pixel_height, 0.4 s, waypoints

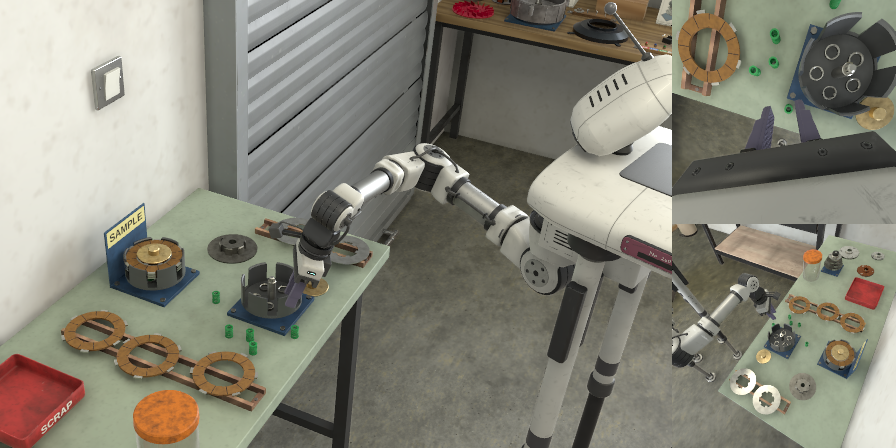R -33 1089 1392, -33 94 -2, -8 -1 100, 30. Base. Camera 1202, 3 55 84, 100 -6 0

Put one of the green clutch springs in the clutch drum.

R294326027500500500500
